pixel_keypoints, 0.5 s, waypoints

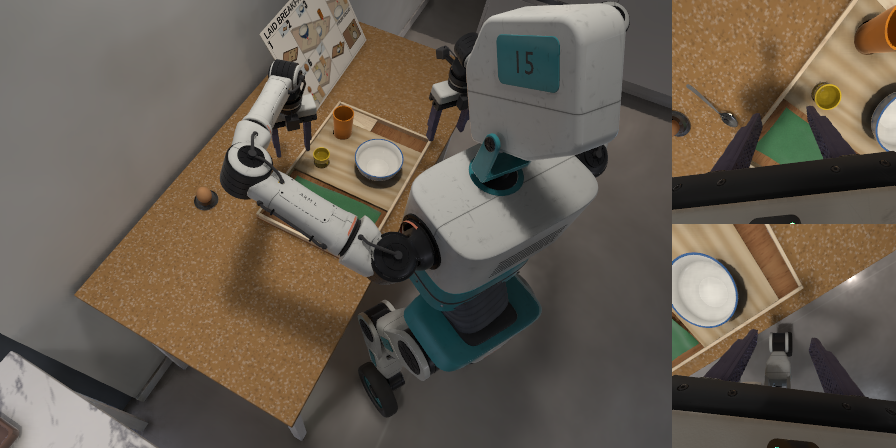R 293 -250 1246, -2 50 87, 93 -31 19, 80. L -117 -205 1265, -2 49 87, 96 -24 16, 69. Base. Camera 1116, 2 -50 -87

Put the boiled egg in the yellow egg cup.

R618311500 L379366459404402465372420459 B500500500
